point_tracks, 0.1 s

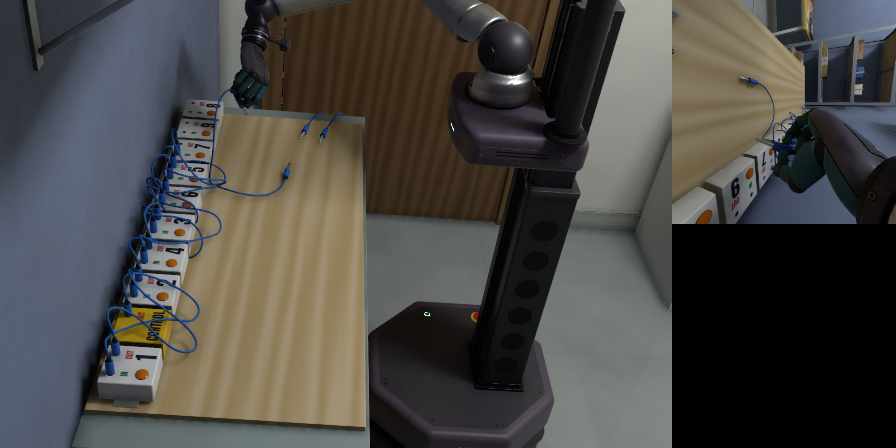R -226 -274 1911, -60 79 16, 54 54 -64, 2, tips 17 34 106, 18 57 108, 6 45 63, -10 43 56, -22 42 51. Base. Camera 1111, 7 -79 -61
0: (266.7, 60.0, 1.891)
1: (233.8, 100.8, 1.918)
2: (238.3, 105.1, 1.904)
3: (0.017, 0.034, 0.106)
4: (0.018, 0.057, 0.108)
5: (0.006, 0.045, 0.063)
6: (-0.010, 0.043, 0.056)
7: (-0.022, 0.042, 0.051)
base: (0.000, 0.000, 0.000)

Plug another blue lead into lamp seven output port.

0: (243.0, 69.2, 1.871)
1: (201.5, 102.7, 1.883)
2: (204.8, 107.0, 1.869)
3: (0.018, 0.041, 0.103)
4: (0.020, 0.051, 0.104)
5: (0.007, 0.045, 0.063)
6: (-0.010, 0.043, 0.055)
7: (-0.021, 0.041, 0.052)
